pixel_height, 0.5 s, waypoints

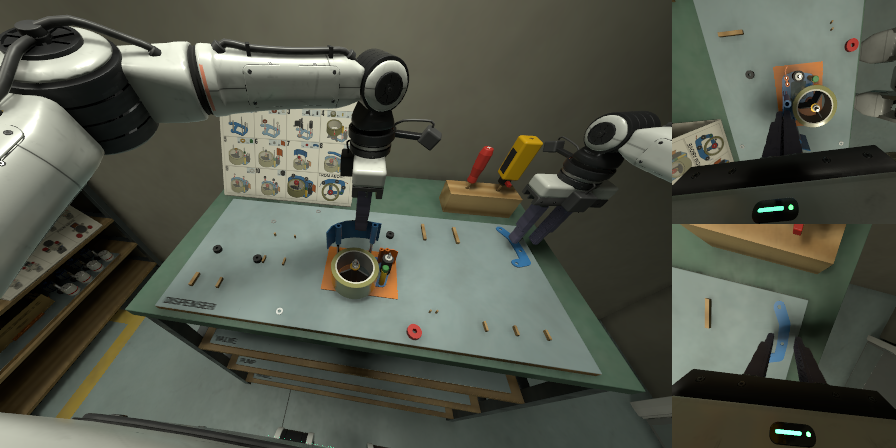R 464 414 362, 1 100 -1, 100 -1 -7, 38. L 53 335 333, 0 100 1, -10 1 -100, 2. Base. Head 8 45. Camera 465, 0 71 70, 100 0 0

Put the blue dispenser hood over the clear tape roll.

R524236051 L360226117500500500498 B500500500
